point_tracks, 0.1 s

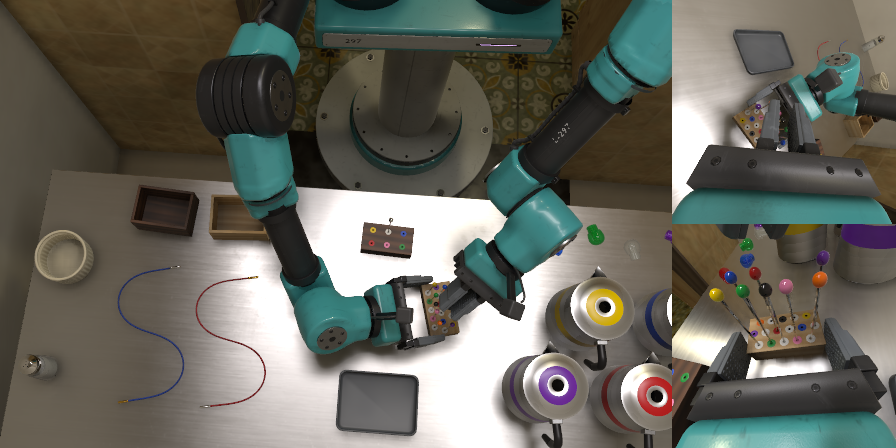R 157 147 1200, 93 -5 36, 16 95 -27, 90. L 181 125 1094, -65 65 41, -75 -62 -21, 14. Camera 1230, -1 -27 -96
0: (362.5, 316.5, 1.157)
1: (420.8, 278.1, 1.215)
2: (433.4, 341.3, 1.185)
10: (509.0, 254.7, 1.046)
11: (443.5, 296.6, 1.091)
12: (459.3, 309.7, 1.098)

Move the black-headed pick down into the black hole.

0: (362.5, 316.4, 1.157)
1: (421.3, 280.2, 1.214)
2: (433.0, 339.0, 1.186)
10: (501.8, 254.0, 1.048)
11: (438.6, 298.9, 1.092)
12: (455.0, 311.1, 1.099)
